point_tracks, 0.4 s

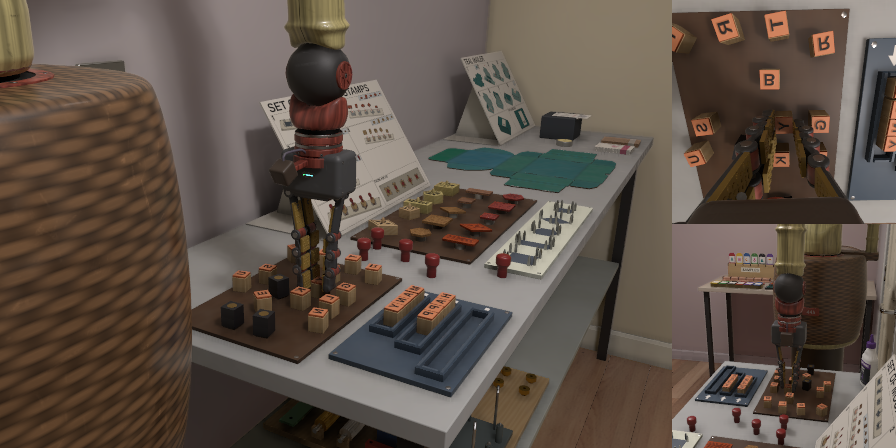R -24 72 918, -1 95 32, 87 16 -46, 20. Camera 395, 1 -95 -32
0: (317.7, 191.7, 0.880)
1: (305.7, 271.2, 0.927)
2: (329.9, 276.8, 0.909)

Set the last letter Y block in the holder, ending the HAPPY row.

0: (318.3, 172.7, 0.871)
1: (308.7, 254.5, 0.916)
2: (328.1, 258.7, 0.902)
